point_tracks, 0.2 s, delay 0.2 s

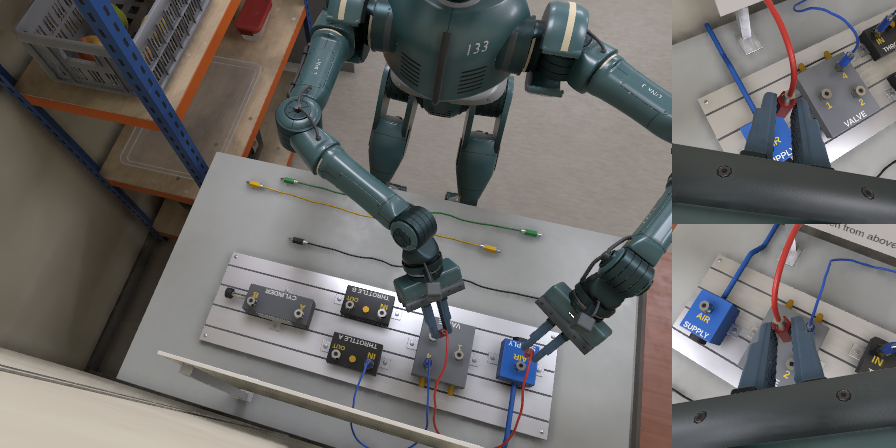R 191 191 928, 29 88 37, -92 36 -12, 14. L 349 223 897, -49 70 52, -56 -71 43, 14. Base. Camera 1893, -8 -42 -91
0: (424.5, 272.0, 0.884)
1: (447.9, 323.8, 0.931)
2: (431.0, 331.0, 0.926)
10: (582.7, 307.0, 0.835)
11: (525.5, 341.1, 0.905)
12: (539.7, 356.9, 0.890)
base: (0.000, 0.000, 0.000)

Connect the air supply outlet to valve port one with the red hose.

0: (442.0, 294.9, 0.942)
1: (462.4, 347.5, 0.976)
2: (452.6, 351.2, 0.975)
10: (579.0, 324.7, 0.893)
11: (526.5, 360.7, 0.950)
12: (534.7, 369.5, 0.942)
